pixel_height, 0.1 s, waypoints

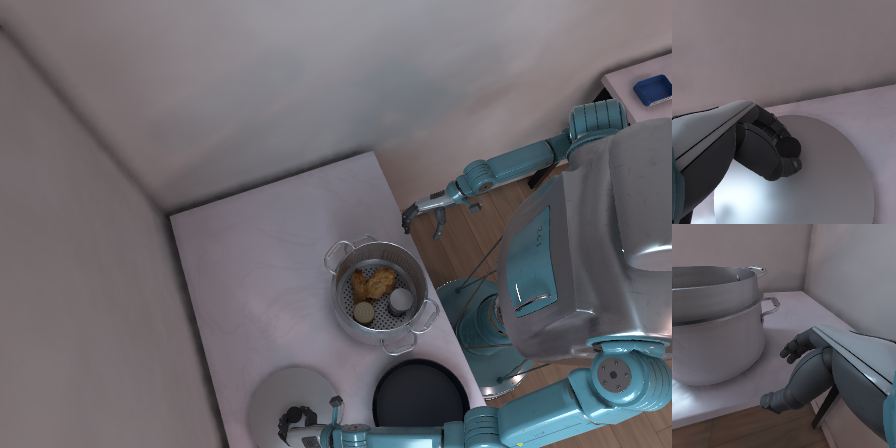R 236 1299 483, -16 79 -60, -97 0 26, 65, tips 15 7 125, 21 86 125, 4 87 126. L -107 1335 7, -27 82 50, 88 0 48, 29, tips 15 -24 124, 21 -70 125, 4 -66 124. Base. Camera 1380, 0 93 36, 100 0 0

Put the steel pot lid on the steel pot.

R421232080501499500500t500499500i500500500 L293414049501501500485t502473492i499521494m500508498 B500500500
